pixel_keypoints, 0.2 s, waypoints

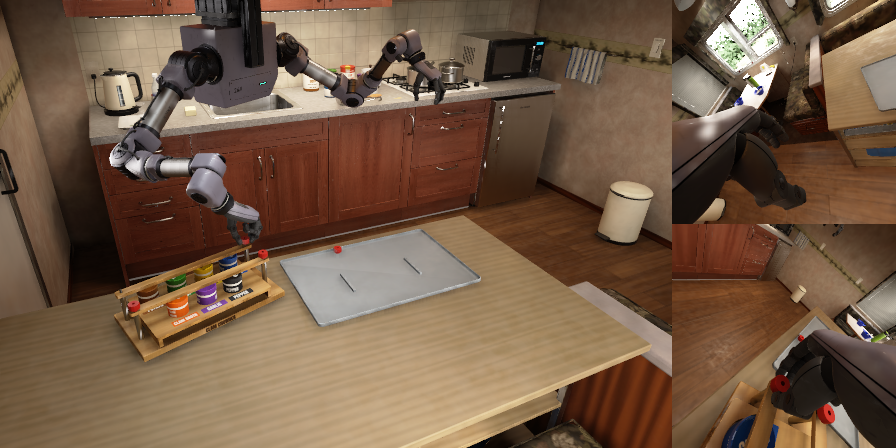R -262 43 1396, 0 88 48, 80 -29 53, 17, tips 14 31 124, 22 64 126, 5 62 125, -11 40 59, -27 37 54. L 342 -470 1829, 0 88 48, -82 -28 50, 66, tips 15 -6 125, 24 -88 125, 5 -87 126, -11 -40 66, -27 -38 59. Base. Camera 1673, 1 -88 -48

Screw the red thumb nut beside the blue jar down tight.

R405465501405521506412521494t504522492i499486495m500490496r500501498l500501498 L592263500579310500600315500t500500500i500499500m500500499r500500499l500500500
